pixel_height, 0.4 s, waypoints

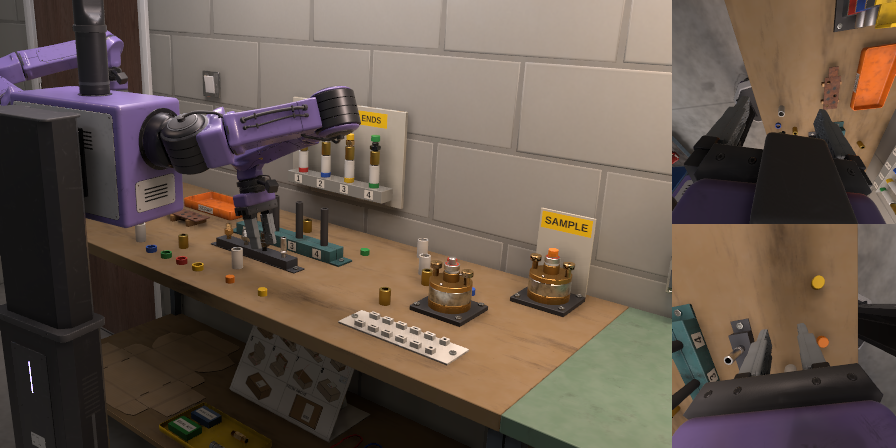R -162 550 1609, 20 97 -17, -65 1 -76, 38. L -633 339 2015, -1 100 0, 86 1 51, 94. Base. Camera 646, 1 30 95, 100 -2 0

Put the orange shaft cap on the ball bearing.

R230261053498500500500 L110121307 B500500500
